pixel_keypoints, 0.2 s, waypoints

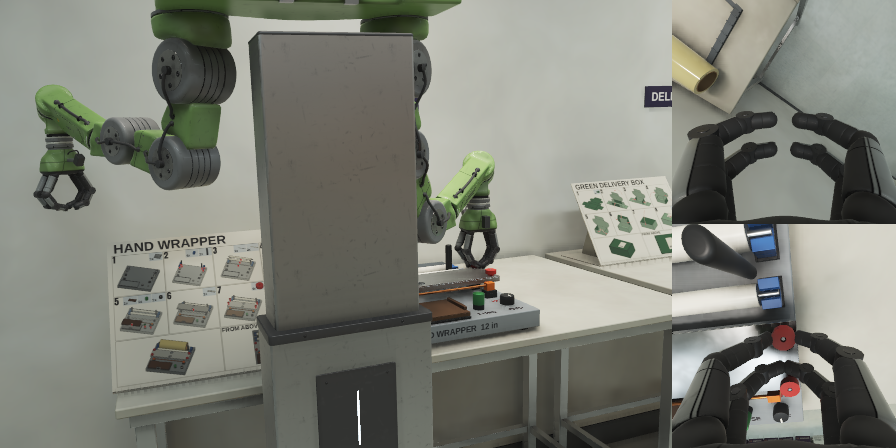R 378 105 1483, 4 99 16, 98 -7 21, 20, tips 18 -18 146, 18 18 146, -18 5 142, -18 -5 141. L -651 -32 1351, 4 99 15, -61 15 -78, 14, tips 18 15 131, 18 -15 131, -18 -15 130, -18 15 131. Base. Camera 462, -4 -99 -15

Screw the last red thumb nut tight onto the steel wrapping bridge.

R640491500636558501645557499t501512496i498481493m500494498r500506498 L227405500226480500239478500t500500500i500500500m500500500r500500500 B500500500
